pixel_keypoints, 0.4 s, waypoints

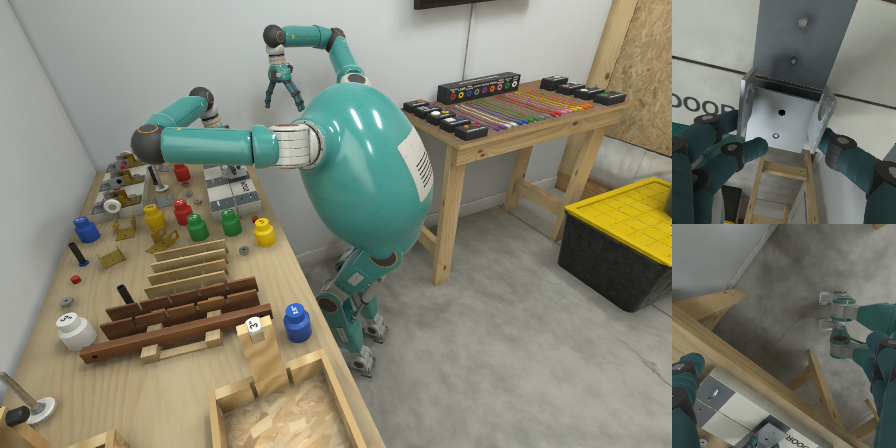R -198 -451 1331, 7 82 57, 91 18 -37, 126, tips 0 -75 146, 12 74 147, -12 74 147. L -357 -203 1211, 24 77 59, -51 -42 75, 44, tips 0 32 145, 12 -39 147, -12 -20 144. Base. Camera 1443, -7 -82 -57

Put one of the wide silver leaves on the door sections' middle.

R442272500 L383368505395412500400419509t500486497i500522496m500500500 B500500500
